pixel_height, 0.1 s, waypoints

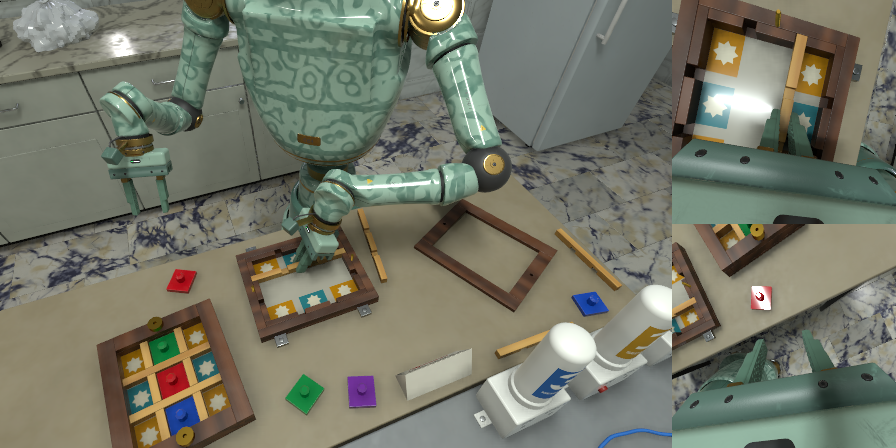R -391 628 613, 5 91 -42, -99 -2 -15, 50. L -74 739 548, -40 91 -15, -37 -1 93, 13. Base. Camera 761, 1 74 67, 100 -1 0

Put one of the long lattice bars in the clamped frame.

R149206134501500499500 L299263021500500499513 B500500500
